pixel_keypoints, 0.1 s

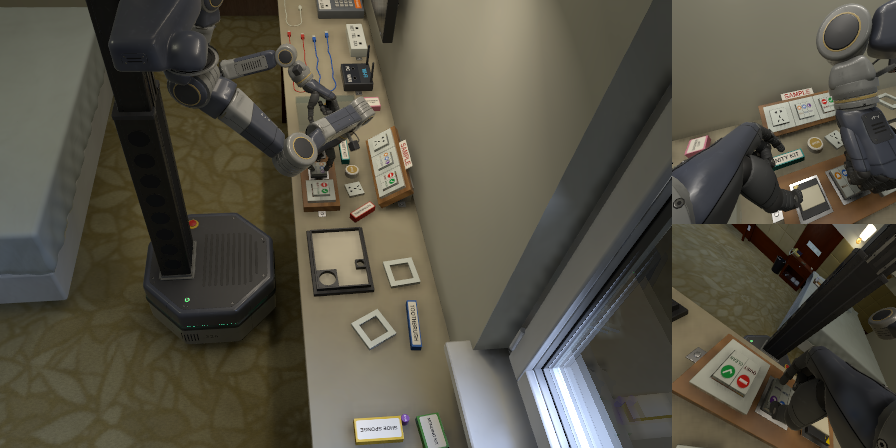R -53 -176 1787, -6 63 77, -99 4 -11, 15, tips 16 25 124, 16 67 126, 6 43 74, -10 40 66, -22 39 60. L -37 -325 1830, 1 95 32, -99 5 -11, 40, tips 15 -9 125, 15 -84 125, 6 -44 74, -10 -40 66, -21 -39 60. Base. Camera 1327, 6 -64 -77

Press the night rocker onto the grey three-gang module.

R484372500487414500478415500t500503499i500498499m500500500r500500500l501500500 L487290500479348500496347500t500500500i500500500m500500499r500500500l500500500 B500500500
